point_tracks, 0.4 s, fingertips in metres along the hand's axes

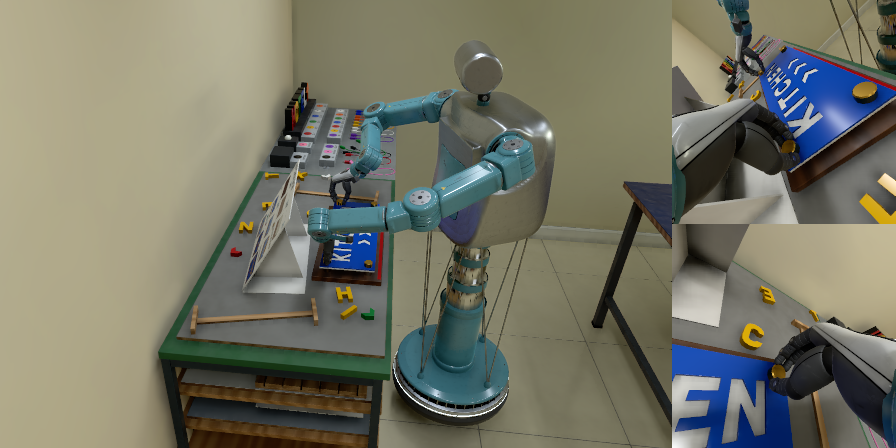R 15 -91 1985, -6 86 51, -80 -35 49, 20, tips 14 29 124, 23 64 125, 6 64 125. L -27 106 1649, -2 84 54, -7 53 -84, 20, tips 16 -30 124, 23 -65 125, 6 -65 125. Base. Camera 1820, 2 -86 -50
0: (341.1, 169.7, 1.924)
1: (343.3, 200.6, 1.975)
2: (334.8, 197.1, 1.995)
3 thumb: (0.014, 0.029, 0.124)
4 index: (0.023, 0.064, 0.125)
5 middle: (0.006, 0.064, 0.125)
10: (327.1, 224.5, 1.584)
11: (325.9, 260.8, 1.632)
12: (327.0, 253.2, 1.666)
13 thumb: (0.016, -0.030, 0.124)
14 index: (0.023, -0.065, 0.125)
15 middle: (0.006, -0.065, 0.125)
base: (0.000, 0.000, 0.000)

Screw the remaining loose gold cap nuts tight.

0: (341.1, 169.7, 1.924)
1: (341.7, 199.9, 1.979)
2: (336.4, 197.7, 1.991)
3 thumb: (0.018, 0.045, 0.119)
4 index: (0.023, 0.058, 0.123)
5 middle: (0.006, 0.058, 0.123)
10: (327.1, 224.5, 1.584)
11: (326.2, 259.3, 1.638)
12: (326.8, 254.6, 1.659)
13 thumb: (0.014, -0.044, 0.120)
14 index: (0.022, -0.060, 0.124)
15 middle: (0.006, -0.058, 0.122)
